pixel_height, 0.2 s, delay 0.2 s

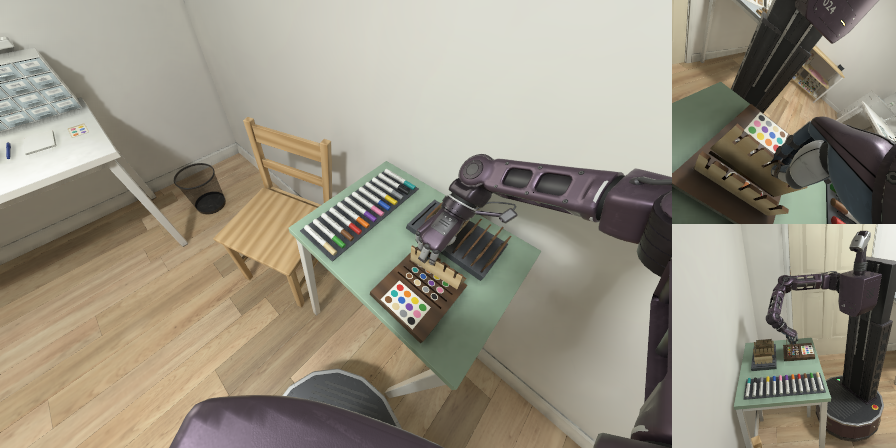R 214 478 273, 3 100 -3, -77 1 -64, 0, tips 12 33 104, 20 44 106, 5 45 105, -9 36 47, -18 35 43. Base. Camera 573, 0 79 61, 100 0 0

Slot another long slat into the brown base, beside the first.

R429261088499505500500t502514495i498491496m500494497r500500500l500500500 B500500500
